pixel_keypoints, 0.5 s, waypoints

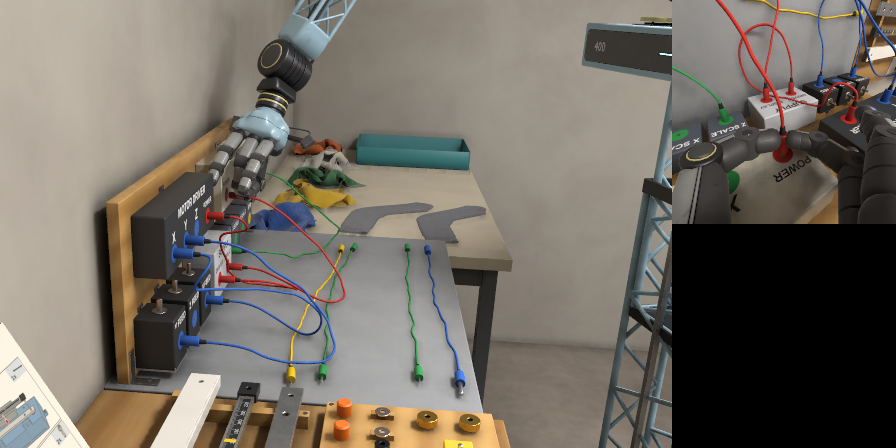R -178 -52 1316, -28 93 -22, -10 -26 -96, 4, tips 0 -16 158, 30 94 177, 0 11 161, -30 93 177. Base. Camera 529, 4 -95 -30

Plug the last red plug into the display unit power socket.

R420370501401457499400453503t500522484i500499500m500464470r500500500 B500500500
